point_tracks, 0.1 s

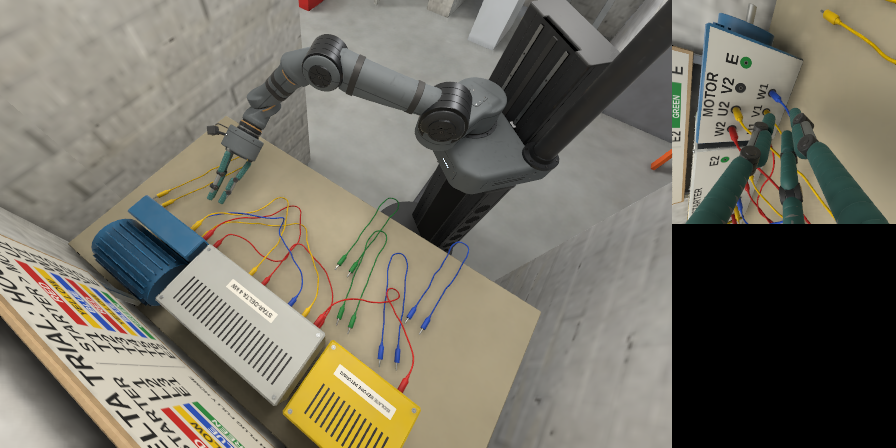R -342 -80 860, -49 86 12, -60 -44 67, 24. Base. Camera 831, 3 -45 -90
0: (234.0, 157.7, 0.846)
1: (217.3, 198.0, 0.845)
2: (212.3, 192.2, 0.875)
base: (0.000, 0.000, 0.000)

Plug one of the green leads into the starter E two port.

0: (240.0, 146.2, 0.834)
1: (223.5, 187.2, 0.832)
2: (218.0, 182.0, 0.861)
